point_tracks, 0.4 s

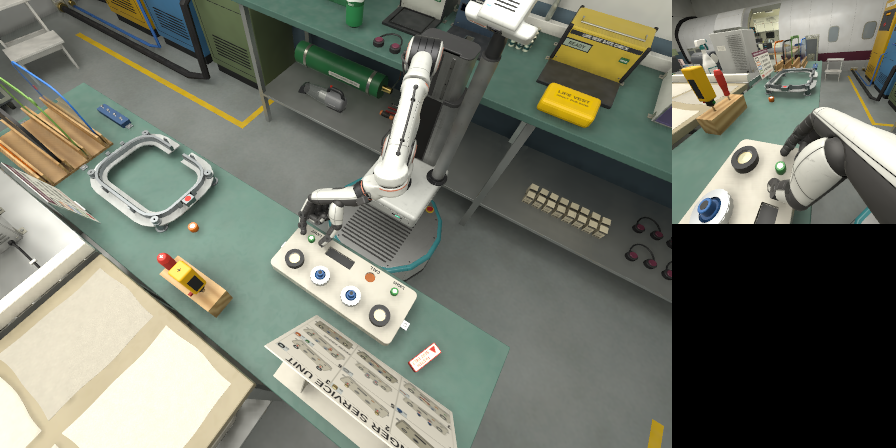R -69 32 960, -37 83 41, -82 -50 28, 28, tips 21 30 176, 22 98 178, 9 62 104, -14 58 90, -31 57 82. Base. Camera 926, 1 -49 -87
0: (326.3, 199.3, 0.911)
1: (318.4, 237.9, 0.954)
2: (305.6, 229.7, 0.967)
3: (0.021, 0.030, 0.176)
4: (0.022, 0.098, 0.178)
5: (0.009, 0.062, 0.104)
6: (-0.014, 0.058, 0.090)
7: (-0.031, 0.057, 0.082)
base: (0.000, 0.000, 0.000)

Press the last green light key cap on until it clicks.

0: (320.5, 195.9, 0.886)
1: (314.7, 233.5, 0.942)
2: (303.3, 226.3, 0.954)
3: (0.021, 0.035, 0.176)
4: (0.022, 0.097, 0.179)
5: (0.009, 0.062, 0.106)
6: (-0.014, 0.057, 0.093)
7: (-0.030, 0.055, 0.085)
